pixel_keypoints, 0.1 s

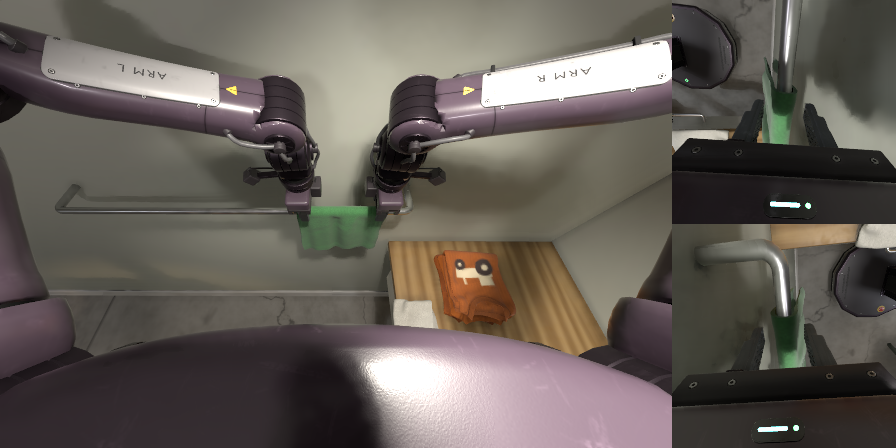R 108 -42 561, 0 38 92, 0 92 -38, 47. L -76 -42 563, 0 39 92, 0 -92 39, 47. Base. Head 0 58. Camera 1236, 0 -53 -85

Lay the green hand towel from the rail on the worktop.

R551437522540461515542493520 L463438522470461514469493520 B500500500
